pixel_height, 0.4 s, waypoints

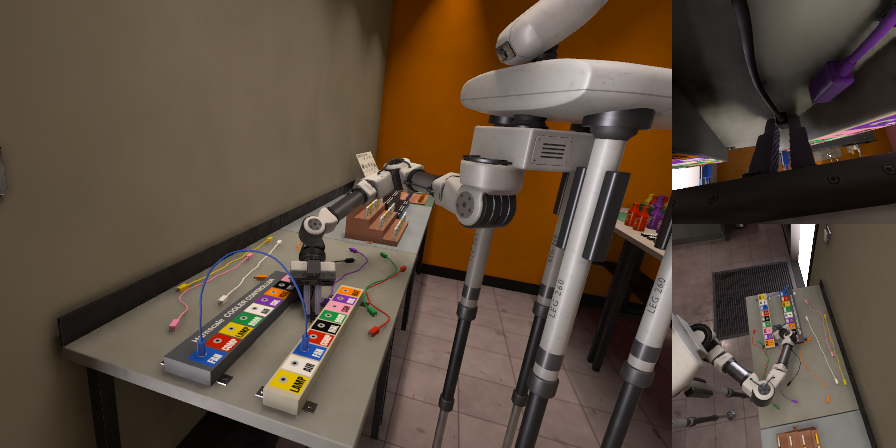R -21 431 751, 9 66 -75, 99 1 13, 12. Base. Camera 449, 2 27 96, 100 -8 0

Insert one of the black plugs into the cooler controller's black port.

R312299046504500501497 B500500500
